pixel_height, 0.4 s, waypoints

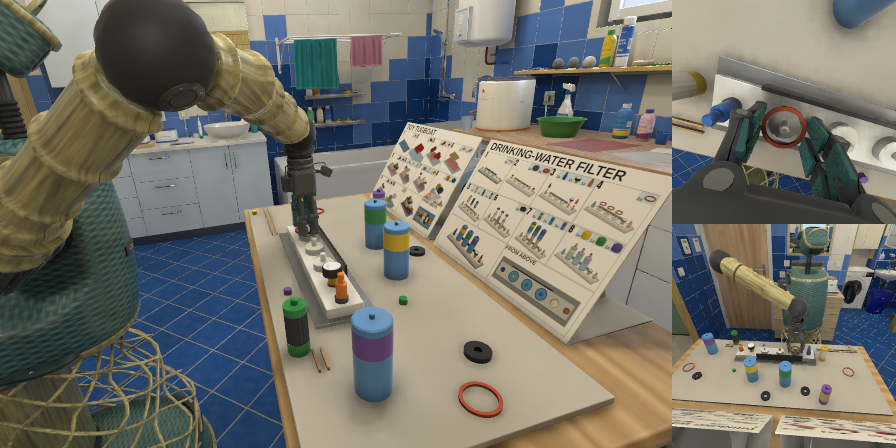R -95 347 878, 0 100 0, 28 0 -96, 55. Base. Camera 431, -2 37 93, 100 5 0

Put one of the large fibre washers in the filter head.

R305231062500500500497 B500500500
